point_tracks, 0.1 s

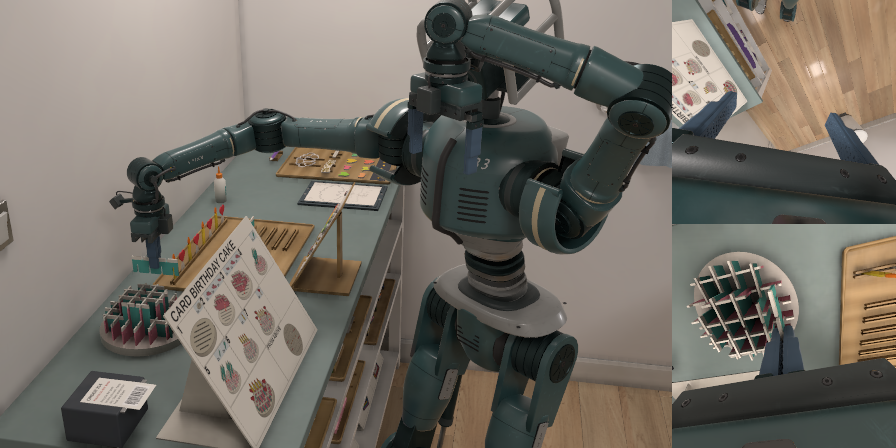R -400 84 1895, 2 91 42, 19 -41 89, 2. L 166 -108 1337, 1 91 42, 62 32 -72, 110. Base. Camera 1001, -1 -91 -42
0: (148.6, 211.2, 1.845)
1: (152.5, 263.0, 1.886)
2: (156.2, 258.5, 1.905)
10: (444.9, 78.9, 1.287)
11: (471.8, 165.6, 1.290)
12: (412.9, 143.4, 1.383)
base: (0.000, 0.000, 0.000)

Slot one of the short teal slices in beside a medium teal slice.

0: (148.7, 220.0, 1.851)
1: (152.3, 271.3, 1.892)
2: (155.8, 267.1, 1.910)
10: (444.9, 79.0, 1.287)
11: (471.8, 165.7, 1.291)
12: (412.9, 143.5, 1.384)
